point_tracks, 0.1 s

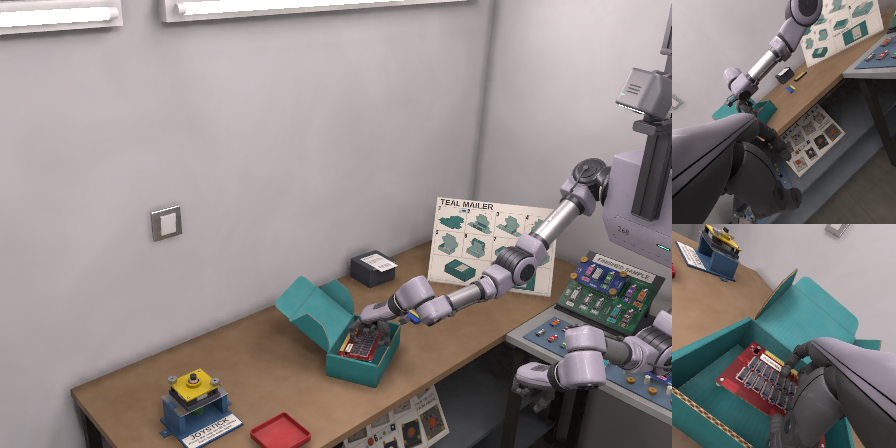R 93 337 1869, -12 89 43, -94 -24 23, 33, tips 15 16 111, 24 83 119, 5 44 69, -11 41 61, -27 39 56. L 461 417 1563, -11 84 53, 52 50 -69, 22, tips 15 -21 124, 23 -72 125, 5 -44 74, -11 -40 66, -27 -38 59. Base. Camera 1119, 2 -91 -40
0: (374.0, 306.1, 1.818)
1: (376.5, 344.1, 1.863)
2: (358.8, 338.8, 1.875)
3: (0.015, 0.016, 0.111)
4: (0.024, 0.083, 0.119)
5: (0.005, 0.044, 0.069)
6: (-0.011, 0.041, 0.061)
7: (-0.027, 0.039, 0.056)
10: (542.7, 361.5, 1.500)
11: (535.0, 404.4, 1.549)
12: (522.3, 392.5, 1.578)
13: (0.015, -0.021, 0.124)
14: (0.023, -0.072, 0.125)
15: (0.005, -0.044, 0.074)
16: (-0.011, -0.040, 0.066)
17: (-0.027, -0.038, 0.059)
base: (0.000, 0.000, 0.000)

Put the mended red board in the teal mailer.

0: (373.7, 314.6, 1.829)
1: (373.6, 351.5, 1.876)
2: (360.9, 347.7, 1.885)
3: (0.016, 0.019, 0.110)
4: (0.023, 0.078, 0.118)
5: (0.005, 0.044, 0.070)
7: (-0.027, 0.039, 0.055)
10: (542.6, 361.5, 1.500)
11: (534.9, 404.4, 1.549)
12: (522.2, 392.4, 1.578)
